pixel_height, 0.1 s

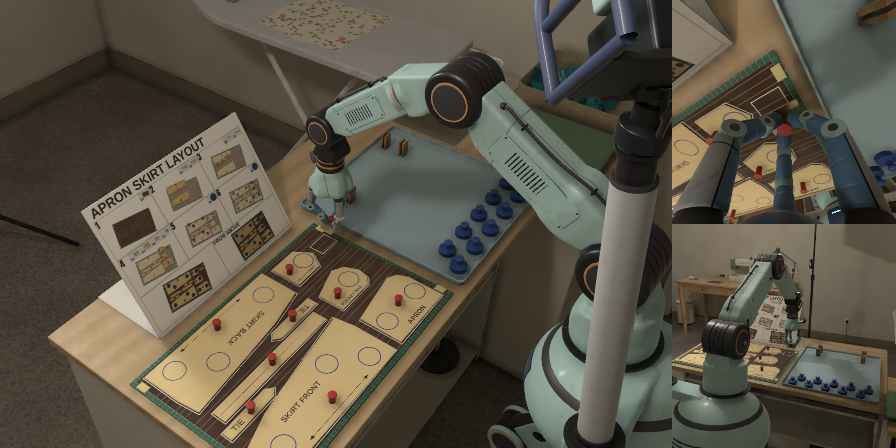R -8 1053 1190, 1 100 0, 99 -1 -12, 8, tips 0 -11 146, 11 6 146, -11 7 146. Base. Camera 1126, 0 67 74, 100 0 0

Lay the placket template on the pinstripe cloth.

R323226057500500500492t500512494i485492491m516491490 B500500500
